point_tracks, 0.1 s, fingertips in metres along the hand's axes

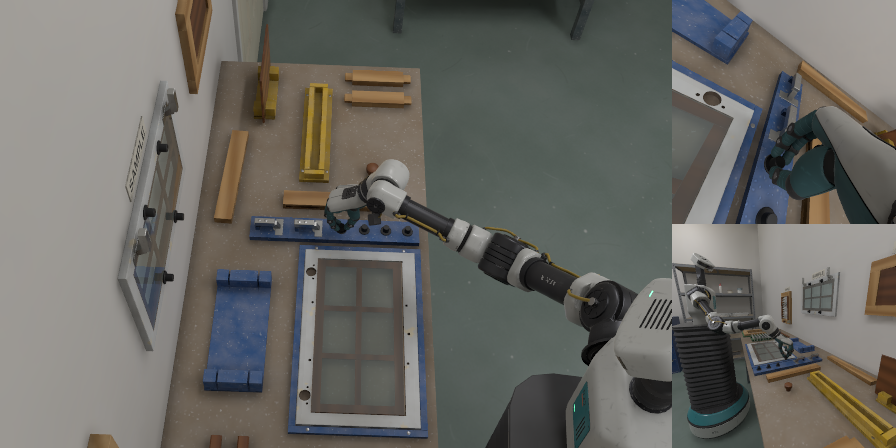R 14 2 1937, -3 57 82, -98 -18 9, 8, tips 16 34 124, 24 57 125, 7 56 125, -10 40 61, -21 40 55. Base. Camera 1657, 3 -57 -82
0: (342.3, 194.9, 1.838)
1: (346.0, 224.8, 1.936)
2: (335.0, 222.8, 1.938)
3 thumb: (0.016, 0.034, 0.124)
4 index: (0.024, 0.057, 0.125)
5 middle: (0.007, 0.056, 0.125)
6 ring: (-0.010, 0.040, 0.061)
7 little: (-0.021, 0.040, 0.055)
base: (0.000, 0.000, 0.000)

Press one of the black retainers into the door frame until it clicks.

0: (335.1, 207.8, 1.798)
1: (337.8, 237.4, 1.896)
2: (329.7, 236.0, 1.897)
3 thumb: (0.016, 0.046, 0.120)
4 index: (0.022, 0.052, 0.124)
5 middle: (0.006, 0.049, 0.123)
6 ring: (-0.010, 0.041, 0.058)
7 little: (-0.021, 0.041, 0.053)
